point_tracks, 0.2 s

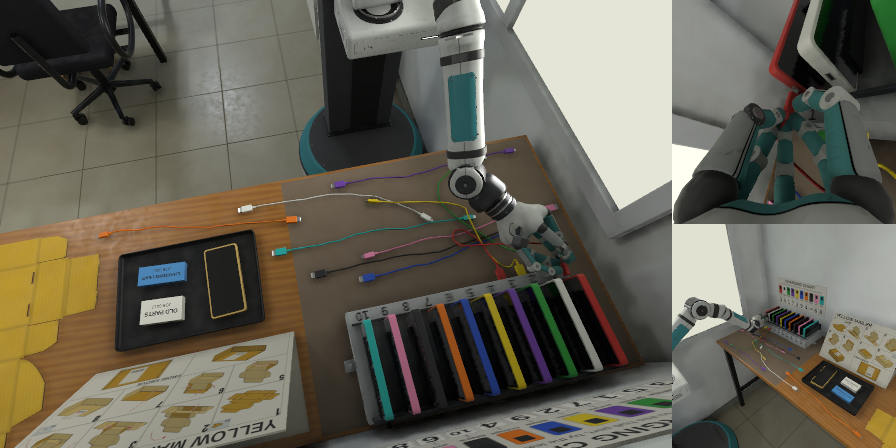R 464 70 701, 76 65 -4, 1 5 100, 0, tips 0 -9 146, 28 -9 144, 10 4 147, 0 4 149, -8 -3 151. Base. Camera 1599, -2 -39 -92
0: (515.7, 219.0, 0.706)
1: (564.6, 257.1, 0.691)
2: (558.2, 256.7, 0.711)
3: (0.000, -0.009, 0.146)
4: (0.028, -0.009, 0.144)
5: (0.010, 0.004, 0.147)
6: (0.000, 0.004, 0.149)
7: (-0.008, -0.003, 0.151)
base: (0.000, 0.000, 0.000)

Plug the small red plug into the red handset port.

0: (517.2, 216.8, 0.707)
1: (564.1, 257.9, 0.690)
2: (557.9, 257.4, 0.710)
3: (0.000, -0.002, 0.142)
4: (0.025, -0.008, 0.143)
5: (-0.003, -0.004, 0.139)
6: (0.008, -0.010, 0.140)
7: (0.012, 0.004, 0.140)
